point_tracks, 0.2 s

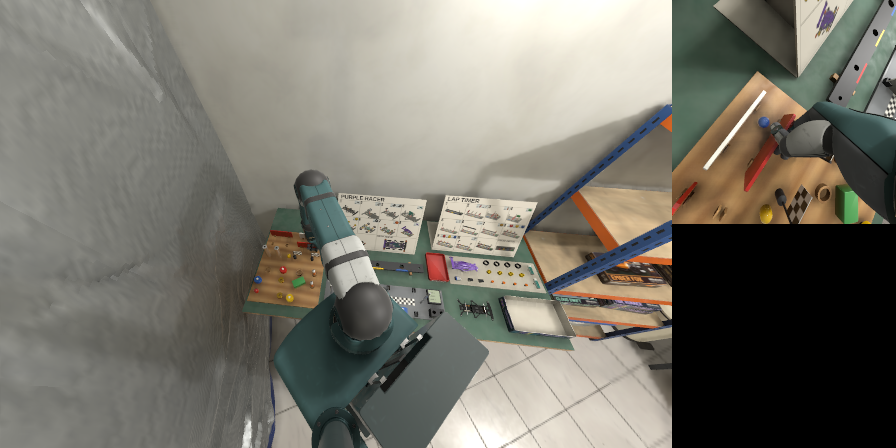R -142 116 1162, -59 37 72, 78 49 39, 0, tips 42 66 108, 20 45 119, 4 48 120. Base. Camera 1053, 0 -59 -81
0: (320.1, 237.9, 1.076)
1: (306.0, 244.4, 1.159)
2: (309.2, 246.1, 1.166)
3: (0.042, 0.066, 0.108)
4: (0.020, 0.045, 0.119)
5: (0.004, 0.048, 0.120)
base: (0.000, 0.000, 0.000)

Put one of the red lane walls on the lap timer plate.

0: (320.1, 237.9, 1.076)
1: (306.0, 244.4, 1.159)
2: (309.2, 246.1, 1.167)
3: (0.036, 0.068, 0.109)
4: (0.020, 0.046, 0.120)
5: (0.005, 0.048, 0.120)
